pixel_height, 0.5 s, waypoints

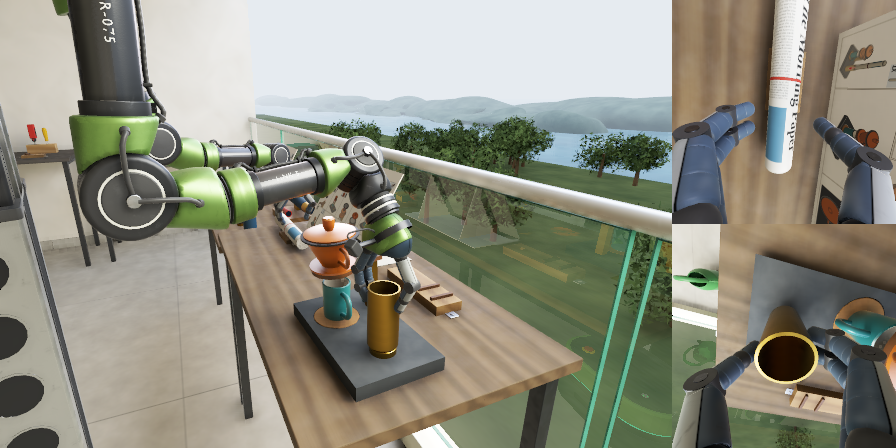R 80 336 606, 0 100 1, -69 -1 72, 48, tips 0 -32 145, 12 33 147, -12 33 146. L -142 379 1231, -10 96 26, 92 0 38, 65, tips 0 42 145, 12 -40 146, -12 -40 146. Base. Camera 471, 0 31 95, 100 1 0

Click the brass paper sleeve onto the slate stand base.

R383305121500500500485t500524493i500479495m500479495 L293216092500500500501t500500500i500500500m500500500 B500500500
